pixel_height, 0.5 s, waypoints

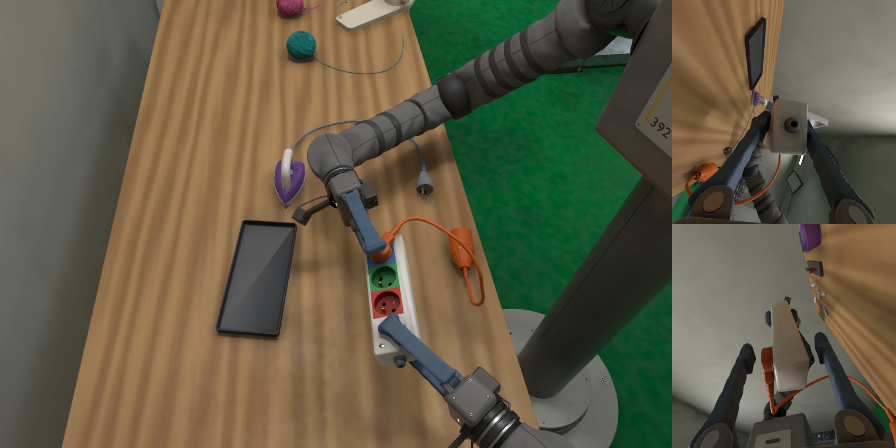R 58 681 438, 31 -2 -95, 18 98 3, 94. L 77 679 313, -65 8 76, -22 -97 -9, 42. Camera 845, -1 80 60, 100 1 0

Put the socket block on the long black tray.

R346255144508479546500 L359333146491518469490
